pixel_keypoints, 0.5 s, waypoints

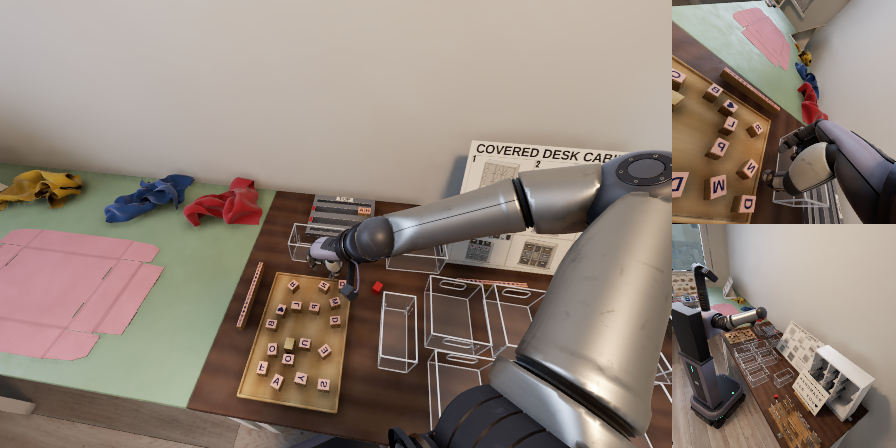R -27 102 606, -3 63 77, -86 -41 31, 17, tips 12 19 104, 13 60 105, 6 37 62, -9 34 55. Base. Head -20 49. Camera 612, 0 -66 -76

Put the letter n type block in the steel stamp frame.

R486548581493595571482585566t500500500m500500500r500500500 B500500500 E501500
